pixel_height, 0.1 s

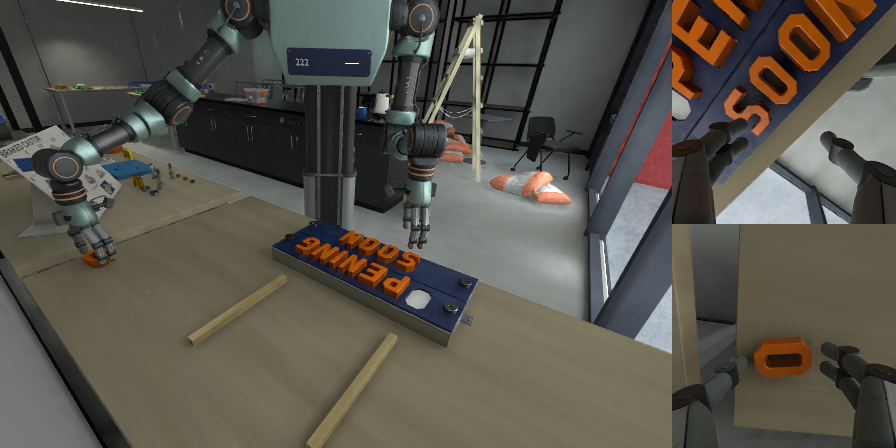R -618 449 663, 1 100 -1, 91 -2 -42, 80, tips 0 -50 146, 12 48 146, -12 48 147. L 201 373 673, 0 100 0, -3 0 100, 79, tips 0 49 145, 12 -48 147, -12 -47 146. Base. Camera 479, 1 46 89, 100 -3 0

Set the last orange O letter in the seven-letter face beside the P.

R094254025500500500499t500500500i500500500m500501500 L410232106500500500501t500500500i500499500m500500500 B500500500
